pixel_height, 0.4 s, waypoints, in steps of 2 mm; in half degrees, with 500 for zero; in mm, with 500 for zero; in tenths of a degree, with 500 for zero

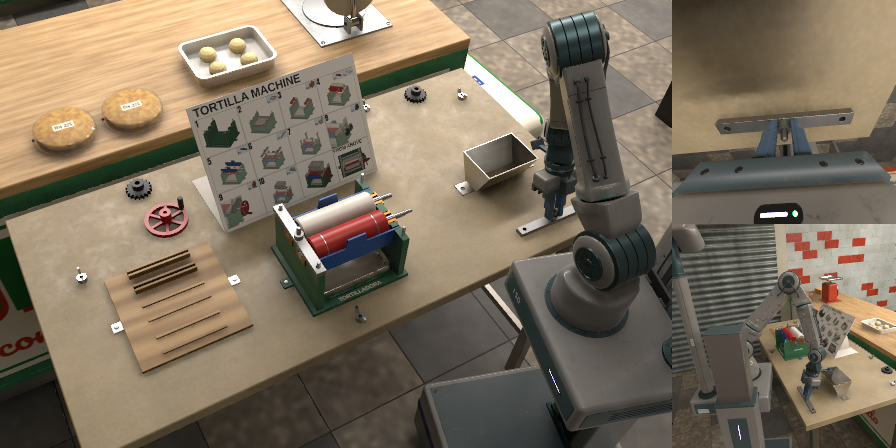R 569 1256 1115, 12 97 -23, 89 0 46, 19. Base. Camera 2103, 3 76 65, 100 -4 0

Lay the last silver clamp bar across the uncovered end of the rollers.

R552207431500502500481 B500500500
